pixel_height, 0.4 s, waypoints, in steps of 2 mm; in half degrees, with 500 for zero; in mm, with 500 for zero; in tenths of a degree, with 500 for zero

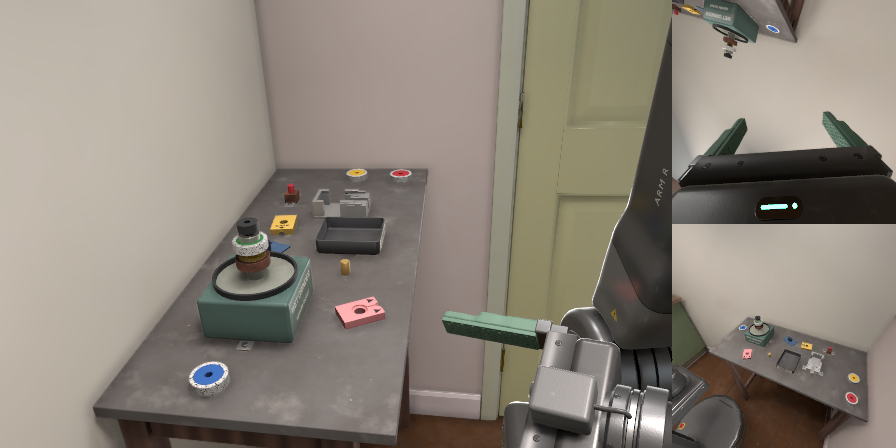R 55 308 327, -85 11 52, -44 39 -81, 110. Base. Camera 1447, -3 44 90, 100 7 0

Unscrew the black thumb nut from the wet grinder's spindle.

R435385569499500500500 B504414449
